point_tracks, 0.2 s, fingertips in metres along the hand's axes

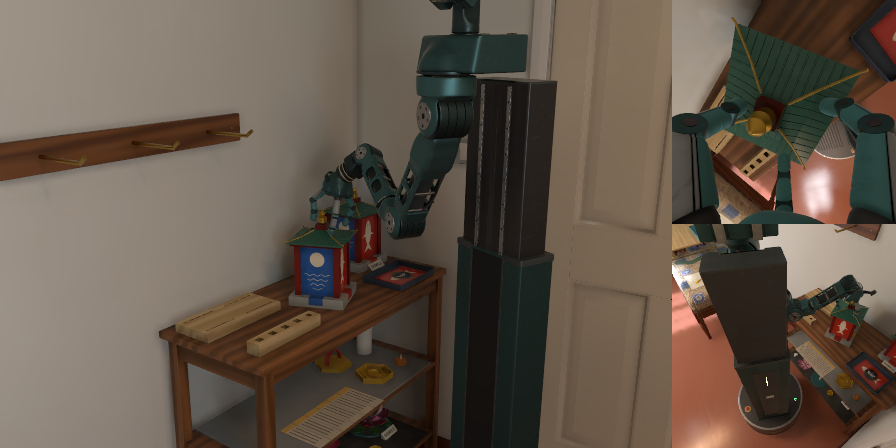R -17 -4 2057, -21 91 36, 88 34 -34, 94, tips 0 -56 152, 48 28 152, -48 28 152. Base. Camera 782, -1 -96 -26
0: (337.9, 184.6, 2.014)
1: (312.9, 215.5, 2.077)
2: (346.3, 228.3, 2.038)
3 thumb: (0.000, -0.056, 0.152)
4 index: (0.048, 0.028, 0.152)
5 middle: (-0.048, 0.028, 0.152)
base: (0.000, 0.000, 0.000)

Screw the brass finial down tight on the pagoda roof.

0: (340.6, 184.7, 2.011)
1: (315.3, 215.7, 2.073)
2: (349.2, 228.5, 2.035)
